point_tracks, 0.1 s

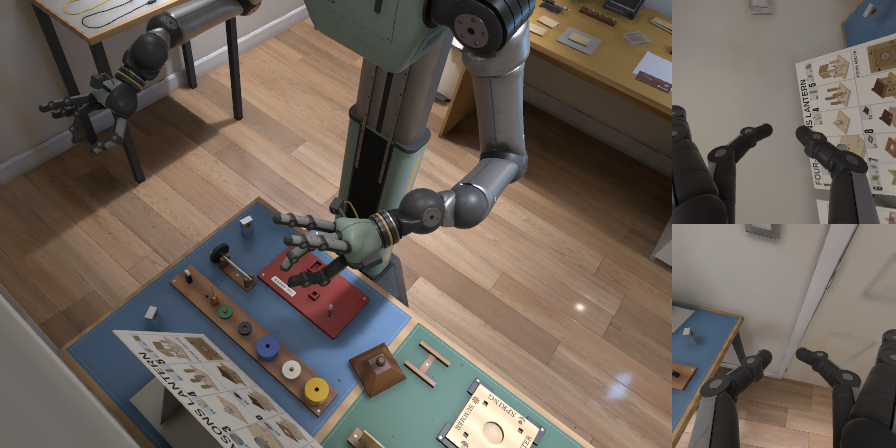R -529 -174 1045, -55 83 -7, -84 -55 4, 27, tips 0 -23 145, 23 103 129, 0 22 147, -23 103 129. L -67 76 782, -90 42 -15, 16 63 76, 26, tips 0 23 145, 23 -102 129, 0 -21 147, -23 -102 129. Base. Camera 1847, 9 -60 -79
0: (118.2, 94.6, 1.053)
1: (94.5, 146.8, 1.044)
2: (76.5, 134.9, 1.046)
3: (0.000, -0.023, 0.145)
4: (0.023, 0.103, 0.129)
5: (0.000, 0.022, 0.147)
6: (-0.023, 0.103, 0.129)
10: (360.2, 239.0, 0.800)
11: (296.2, 278.7, 0.800)
12: (289.5, 262.7, 0.765)
13: (0.000, 0.023, 0.145)
14: (0.023, -0.102, 0.129)
15: (0.000, -0.021, 0.147)
16: (-0.023, -0.102, 0.129)
base: (0.000, 0.000, 0.000)

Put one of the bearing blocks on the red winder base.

0: (118.7, 94.3, 1.053)
1: (95.0, 146.4, 1.044)
2: (77.0, 134.5, 1.046)
3: (0.000, -0.023, 0.144)
5: (0.000, 0.021, 0.147)
10: (360.8, 238.6, 0.800)
11: (296.8, 278.1, 0.800)
12: (290.2, 262.0, 0.765)
base: (0.008, -0.011, 0.011)
